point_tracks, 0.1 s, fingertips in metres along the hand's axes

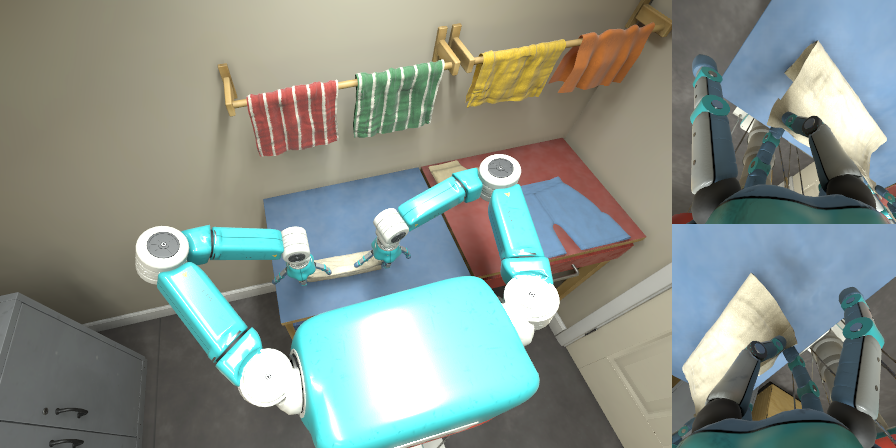R 143 109 1076, 3 49 87, 17 86 -48, 0, tips 0 -6 125, 76 0 121, 0 7 125, -83 0 119. L -95 155 1053, 3 49 87, -18 -86 49, 0, tips 0 6 124, 85 0 117, 0 -6 124, -75 0 122. Base. Camera 1868, -5 -56 -83
0: (386.4, 241.9, 0.971)
1: (381.9, 256.5, 1.081)
2: (383.5, 262.5, 1.071)
3 thumb: (0.000, -0.006, 0.125)
4 index: (0.076, 0.000, 0.121)
5 middle: (0.000, 0.007, 0.125)
6 ring: (-0.083, 0.000, 0.119)
10: (298.0, 259.4, 0.949)
11: (302.3, 272.7, 1.058)
12: (303.2, 279.0, 1.048)
13 thumb: (0.000, 0.006, 0.124)
14 index: (0.085, 0.000, 0.117)
15 middle: (0.000, -0.006, 0.124)
16 ring: (-0.075, 0.000, 0.122)
base: (0.000, 0.000, 0.000)

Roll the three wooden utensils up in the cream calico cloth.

0: (387.3, 249.1, 0.977)
1: (382.4, 261.9, 1.088)
2: (384.0, 268.1, 1.079)
3 thumb: (0.000, 0.016, 0.111)
4 index: (0.075, 0.000, 0.122)
5 middle: (0.000, -0.023, 0.104)
6 ring: (-0.085, 0.000, 0.118)
10: (299.7, 267.2, 0.955)
11: (303.4, 278.6, 1.065)
12: (304.4, 285.0, 1.056)
13 thumb: (0.000, -0.014, 0.111)
14 index: (0.086, 0.000, 0.117)
15 middle: (0.000, 0.021, 0.104)
